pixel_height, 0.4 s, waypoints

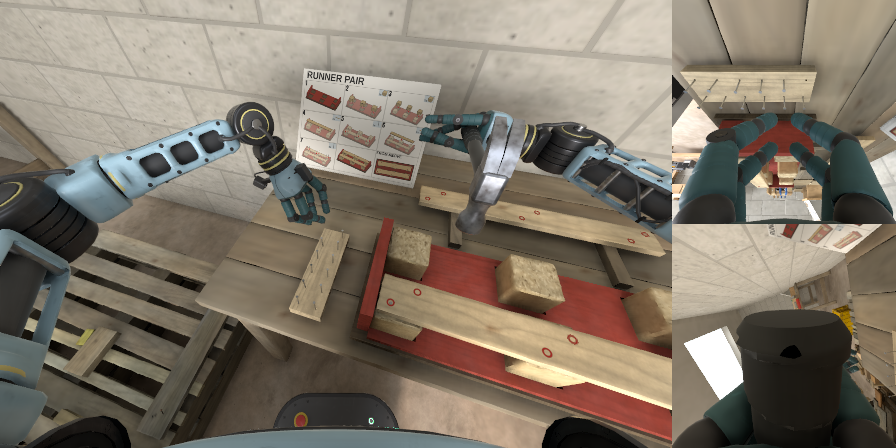R 197 249 457, -93 0 37, -12 95 -29, 0, tips 19 21 128, 19 30 141, -19 11 140, -19 -12 140. L -44 404 359, 46 88 -14, 31 -1 95, 13, tips 19 15 131, 19 -14 131, -19 -14 131, -19 14 131. Base. Head 0 50. Camera 515, 0 77 63, 100 0 0

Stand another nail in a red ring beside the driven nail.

R434124267495500500500t500533465i500443481m500490496r500500500 L314241001500500500501t500499500i500500500m500500500r500500500 B500500500 E500500
